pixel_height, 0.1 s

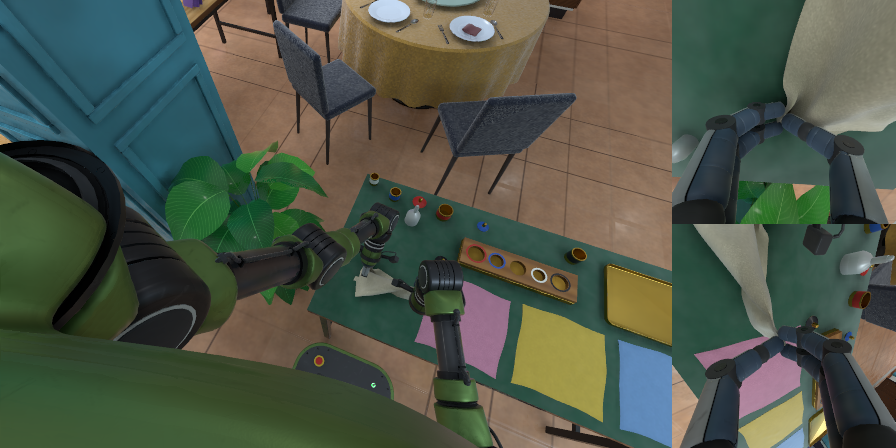R 241 851 246, 19 87 45, 33 -49 81, 0, tips 0 -9 141, 12 2 144, -12 2 145. L 110 989 362, 0 100 0, -37 0 -93, 0, tips 0 6 138, 12 -7 142, -12 -8 142. Base. Head 22 62. Camera 1004, 0 88 47, 100 0 0

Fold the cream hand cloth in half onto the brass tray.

R419286153t500515493i500488494m500486492 L367265014t500499502i500503501m500503501 B500500500
